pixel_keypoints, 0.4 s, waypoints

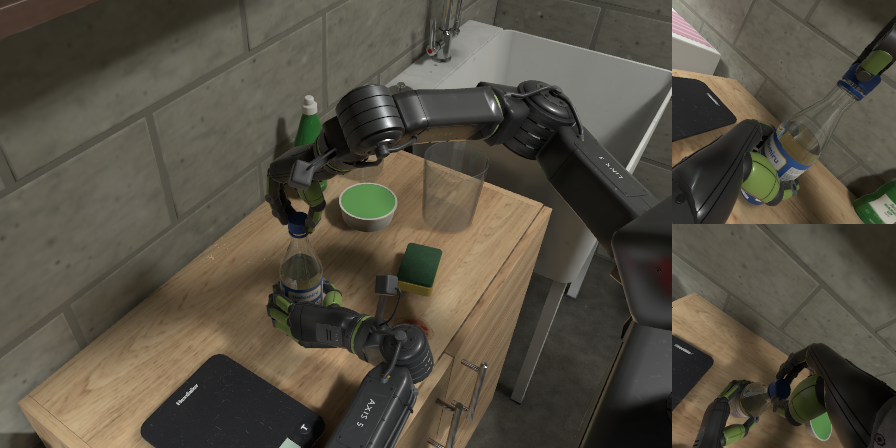R -54 -7 848, 0 74 67, -80 -41 45, 23, tips 15 27 124, 23 64 124, 6 65 125, -10 43 56, -22 42 50. L -54 100 964, -26 -42 87, 97 -16 21, 49, tips 15 -18 124, 20 -82 125, 4 -84 125, -13 -86 122, -28 -86 109. Camera 1598, 0 -74 -67

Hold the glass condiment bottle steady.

R457388501462502500460483502t503532487i498486495m500482491r500500500l500500500 L483654499482586498449596501t503466490i500517498m500512498r500504500l499503501
